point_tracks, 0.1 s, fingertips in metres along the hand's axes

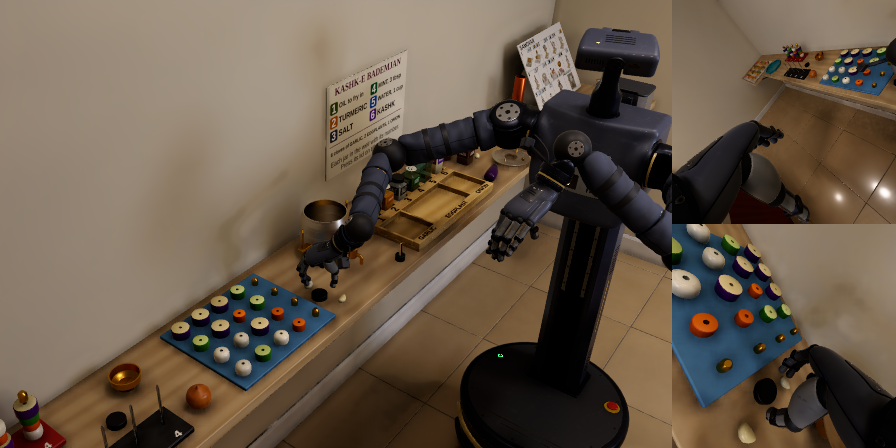R -42 151 1898, 3 74 67, -98 -12 18, 53, tips 15 13 125, 23 81 126, 6 81 125, -10 40 66, -22 39 59. L 367 38 1496, -1 85 53, 85 -27 44, 96, tips 15 12 123, 21 -106 124, 4 -106 125, -13 -107 122, -28 -104 102. Base. Camera 1192, 1 -85 -53
0: (316.8, 247.5, 1.817)
1: (332.5, 282.4, 1.891)
2: (305.5, 278.5, 1.904)
3 thumb: (0.015, 0.013, 0.125)
4 index: (0.023, 0.081, 0.126)
5 middle: (0.006, 0.081, 0.125)
6 ring: (-0.010, 0.040, 0.066)
7 little: (-0.022, 0.039, 0.059)
10: (521.2, 190.7, 1.432)
11: (533.3, 233.5, 1.521)
12: (491.4, 249.3, 1.470)
13 thumb: (0.015, 0.012, 0.123)
14 index: (0.021, -0.106, 0.124)
15 middle: (0.004, -0.106, 0.125)
16 ring: (-0.013, -0.107, 0.122)
17 little: (-0.028, -0.104, 0.102)
base: (0.000, 0.000, 0.000)

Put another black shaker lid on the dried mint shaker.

0: (317.1, 251.8, 1.823)
1: (332.4, 286.5, 1.897)
2: (305.4, 282.4, 1.910)
7 little: (-0.021, 0.039, 0.059)
10: (521.1, 190.7, 1.432)
11: (533.2, 233.4, 1.521)
12: (491.4, 249.3, 1.470)
